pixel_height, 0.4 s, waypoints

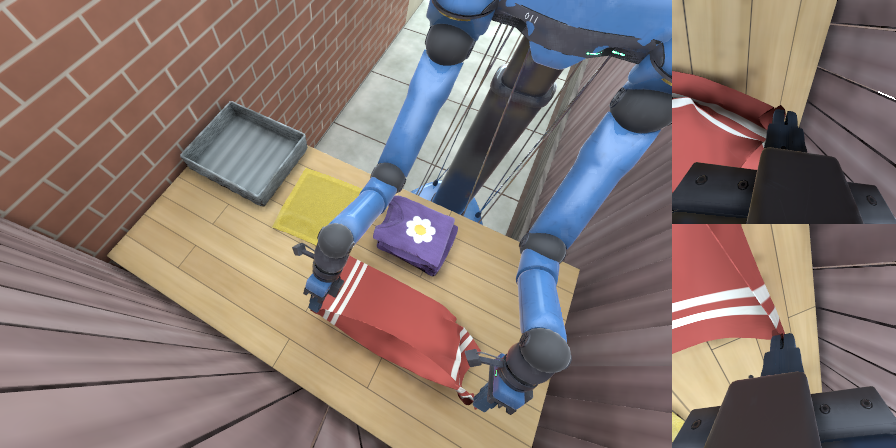R -77 810 142, -26 86 -45, -43 -52 -74, 2. L 300 809 -74, -26 86 -45, -42 -52 -74, 2. Base. Camera 977, -3 91 41, 100 3 0

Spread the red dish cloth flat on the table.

R311312150497499501503 L475409149498501501502 B501500500
